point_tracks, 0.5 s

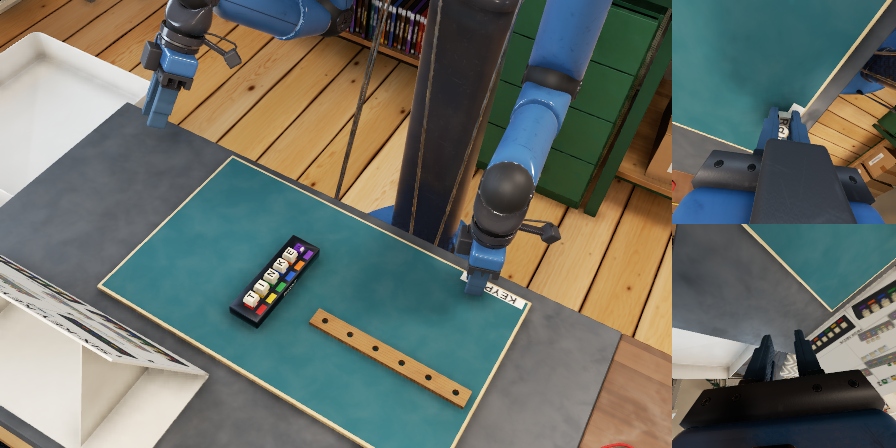R -295 -178 1244, -40 81 43, 38 57 -73, 30. L 227 94 1246, -6 65 76, 21 -73 65, 17. Base. Camera 1015, 6 -65 -76
0: (176.7, 46.6, 1.192)
1: (150.9, 106.4, 1.263)
2: (157.2, 121.0, 1.226)
10: (490.2, 233.7, 1.155)
11: (475.6, 272.0, 1.258)
12: (473.4, 289.9, 1.234)
base: (0.000, 0.000, 0.000)

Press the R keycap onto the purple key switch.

0: (176.6, 46.6, 1.192)
1: (150.9, 106.5, 1.263)
2: (157.2, 121.0, 1.226)
10: (494.0, 207.7, 1.129)
11: (475.6, 257.8, 1.220)
12: (475.0, 266.9, 1.205)
